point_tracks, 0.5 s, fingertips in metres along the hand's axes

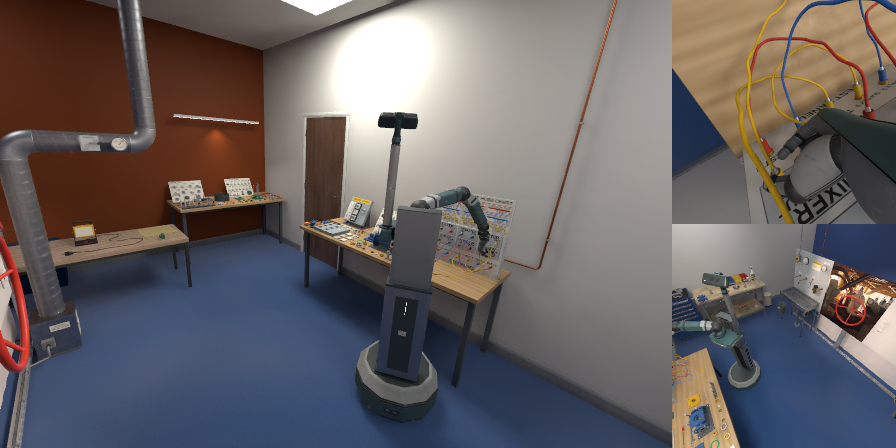R 1131 229 2053, 73 69 0, -50 54 68, 15, tips 15 26 124, 16 68 125, 6 43 71. Base. Camera 1711, 5 -96 -28
0: (477.4, 242.9, 2.053)
1: (491.3, 253.1, 2.041)
2: (487.2, 255.3, 2.065)
3 thumb: (0.015, 0.026, 0.124)
4 index: (0.016, 0.068, 0.125)
5 middle: (0.006, 0.043, 0.071)
base: (0.000, 0.000, 0.000)

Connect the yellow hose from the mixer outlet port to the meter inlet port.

0: (470.8, 238.1, 2.048)
1: (484.5, 248.3, 2.039)
2: (480.6, 250.4, 2.061)
4 index: (0.015, 0.066, 0.126)
5 middle: (0.006, 0.043, 0.074)
